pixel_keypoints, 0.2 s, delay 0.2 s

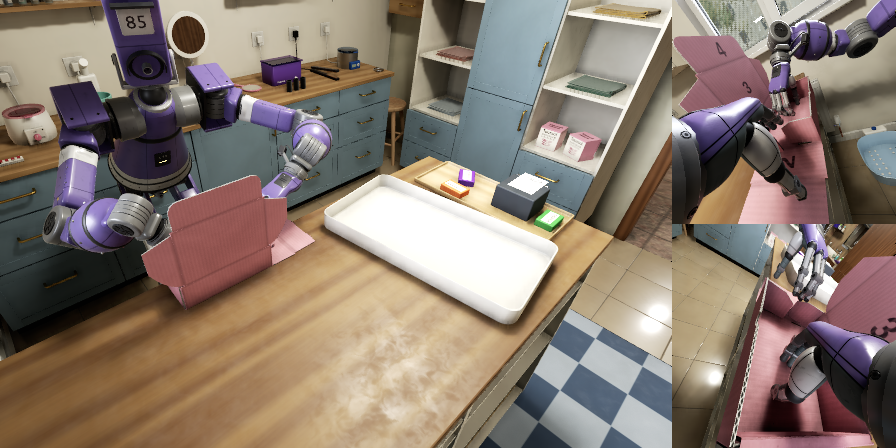R -328 109 959, -1 81 59, 92 -22 32, 39, tips 15 20 124, 20 76 125, 4 74 125, -13 75 122. L -187 -10 1053, -29 85 43, 46 -27 85, 96, tips 15 11 123, 21 -106 124, 4 -106 125, -12 -107 121. Base. Camera 685, 3 -80 -60

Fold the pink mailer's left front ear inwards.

R352507518348569516377559518t503492501i501501500m500500500r500500499 L453415520445466517431486510t500500500i499500500m501500501r500500500 B500500500
